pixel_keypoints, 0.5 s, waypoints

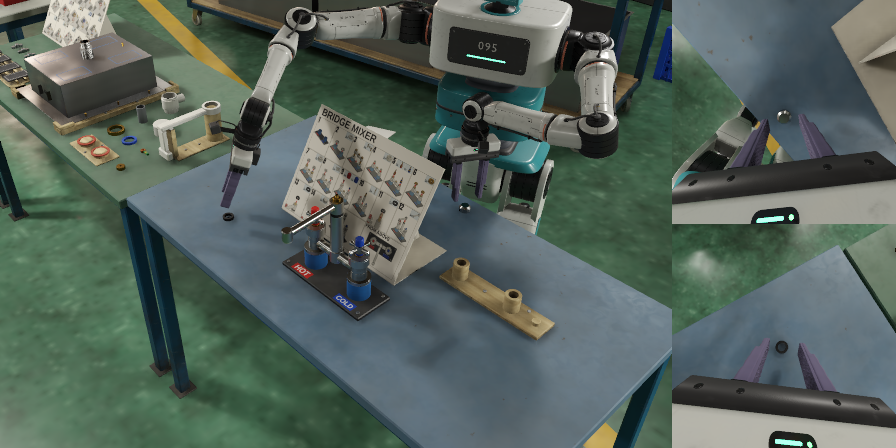R -286 -74 1905, -35 75 56, -5 -61 79, 53. L 348 -80 1939, 0 80 60, -97 14 -18, 55. Base. Camera 1168, 0 -79 -61

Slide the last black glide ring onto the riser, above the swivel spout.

R403412508390479507391454507 L634397500 B500500500
